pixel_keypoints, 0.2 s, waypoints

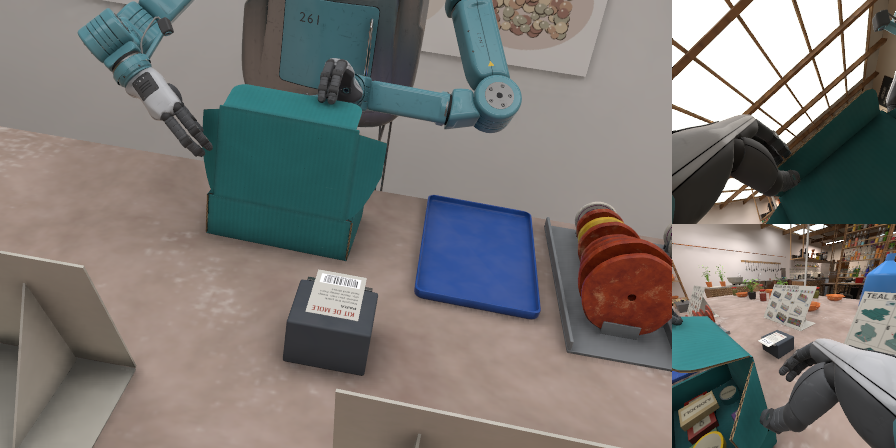R -227 -146 1322, 55 61 57, 29 51 -81, 55, tips 15 12 124, 21 82 125, 5 82 125. L -18 -204 1343, -22 68 -70, -6 71 70, 13, tips 15 -32 124, 21 -60 125, 4 -60 125. Base. Camera 747, 12 -86 -50

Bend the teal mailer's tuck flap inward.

R315293500361354502367384499t500500500i500500499m500500500 L517243492499322502501280487t500514500i500483500m500484500 B500500500
